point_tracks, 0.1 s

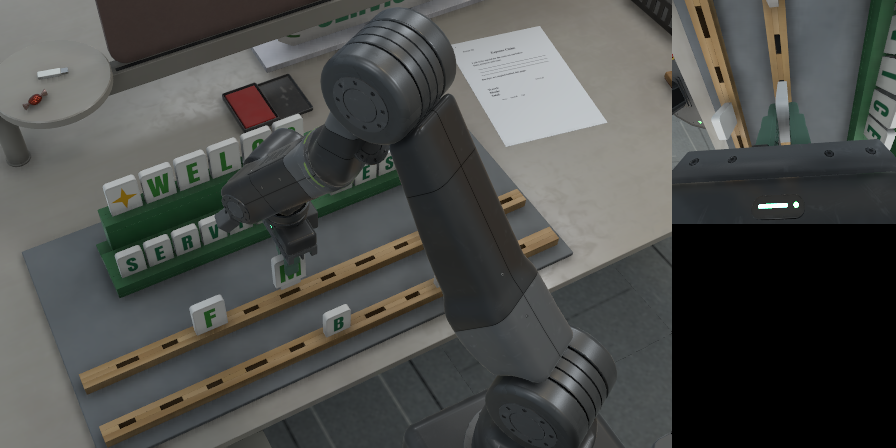R -73 59 1380, -1 62 78, -46 -69 55, 11. Base. Camera 1223, 0 -62 -78
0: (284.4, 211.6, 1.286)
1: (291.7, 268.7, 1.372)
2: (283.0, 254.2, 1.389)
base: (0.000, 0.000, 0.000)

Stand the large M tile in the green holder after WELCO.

0: (290.4, 176.6, 1.274)
1: (295.9, 233.9, 1.362)
2: (290.2, 224.7, 1.373)
